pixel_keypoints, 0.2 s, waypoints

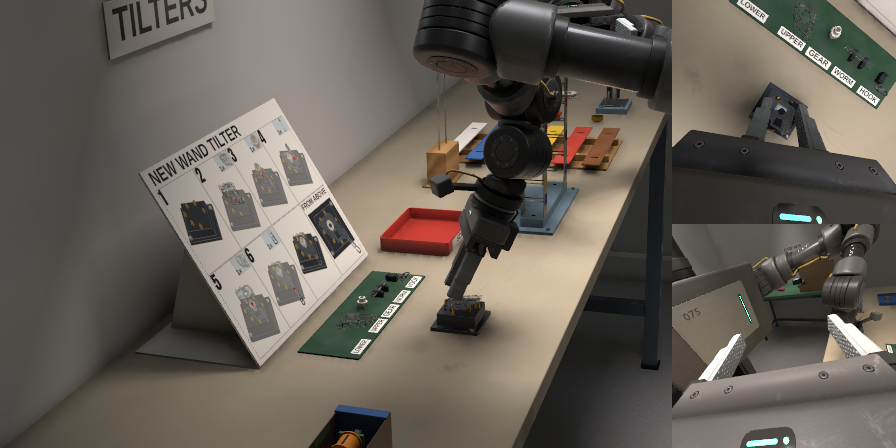R 383 -279 1676, 8 39 -92, -100 8 -5, 110. L 168 85 1574, -37 87 32, 1 -34 94, 32. Base. Camera 672, -6 -94 -33

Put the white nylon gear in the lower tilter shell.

R731194500 L627461508593565505597584508 B500500500
